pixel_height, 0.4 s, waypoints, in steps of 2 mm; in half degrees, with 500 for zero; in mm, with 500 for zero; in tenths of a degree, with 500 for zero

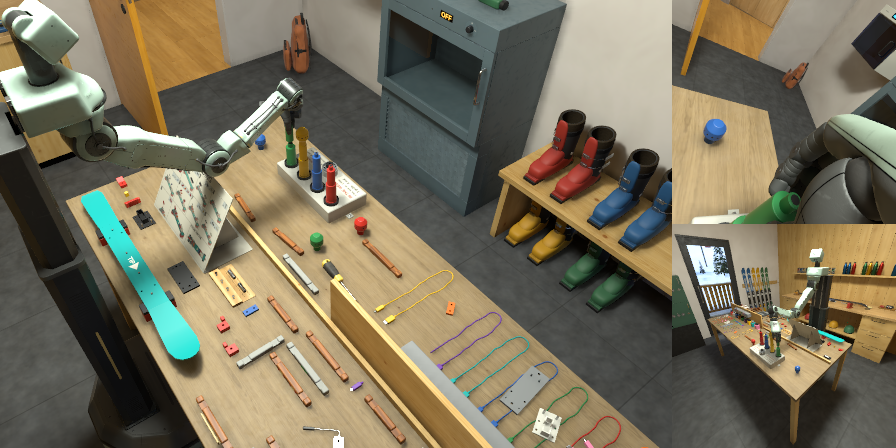R -176 1240 1749, 0 100 0, -3 0 100, 22, tips 19 35 148, 31 76 150, 8 75 150, -14 51 67. Base. Camera 2298, 0 71 71, 100 0 0

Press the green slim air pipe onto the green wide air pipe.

R288128524500500500485t500512497i499495499m500493498r500500500 B500500500
